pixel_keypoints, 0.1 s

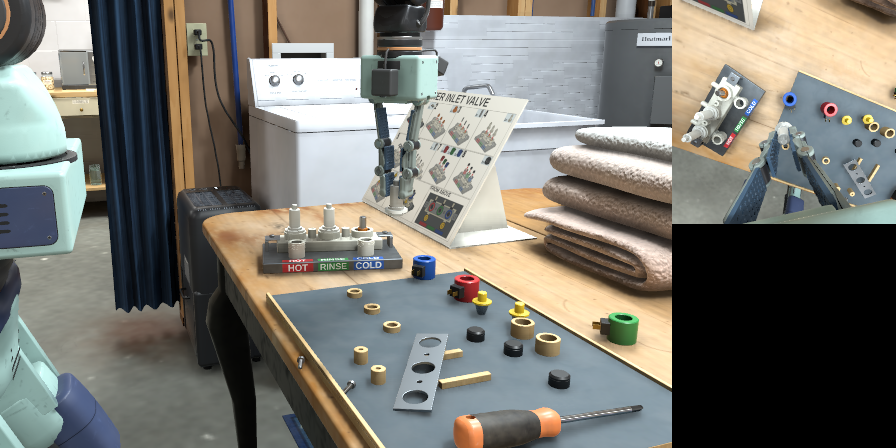R 89 -61 987, 0 97 25, 83 14 -54, 18. Camera 1112, 0 -97 -25

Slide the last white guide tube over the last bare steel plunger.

R549311548538427545557430548
